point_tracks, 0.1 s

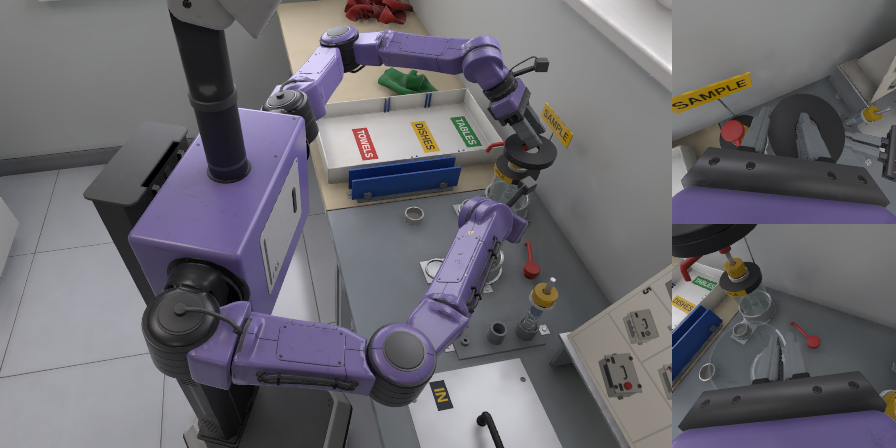R 378 -7 1044, 54 -1 84, 73 50 -46, 10. L 435 -193 1063, 65 69 31, -42 67 -61, 39. Base. Camera 962, 0 -67 -74
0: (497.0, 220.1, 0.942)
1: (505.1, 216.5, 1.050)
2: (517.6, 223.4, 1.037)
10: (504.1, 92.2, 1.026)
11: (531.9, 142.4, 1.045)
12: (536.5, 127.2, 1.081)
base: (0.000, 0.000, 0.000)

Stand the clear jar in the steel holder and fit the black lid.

0: (496.3, 221.6, 0.951)
1: (505.3, 219.2, 1.058)
2: (516.6, 225.2, 1.045)
10: (504.0, 92.0, 1.026)
11: (532.0, 141.7, 1.046)
12: (536.3, 127.6, 1.079)
